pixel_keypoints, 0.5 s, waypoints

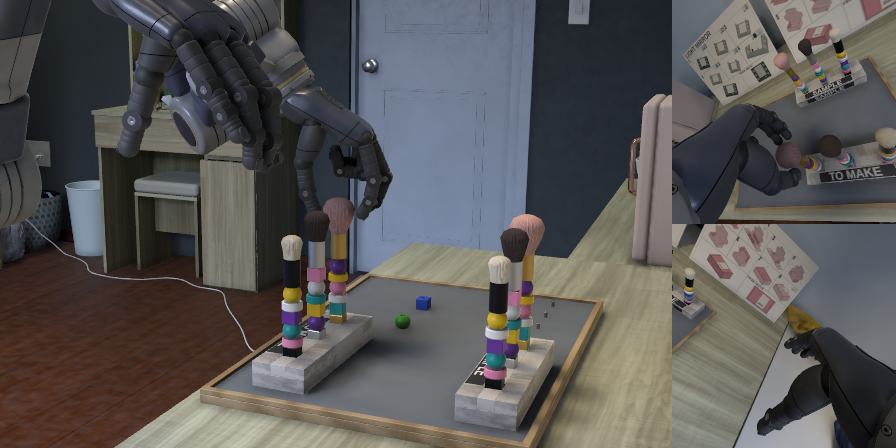R -102 -57 707, -1 98 22, 92 9 -37, 96, tips 15 -12 123, 21 106 124, 4 106 125, -13 107 122, -28 104 102. L 4 -21 1092, 0 98 21, -99 -3 10, 40, tips 15 -19 124, 24 -74 125, 6 -75 125, -10 -40 66, -21 -39 60. Base. Camera 1198, 1 -98 -22

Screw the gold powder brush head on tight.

R357138500295376501431390501 L501316500473474495529472508t500500500i500500500m500500500r500500500l500500500 B500500500
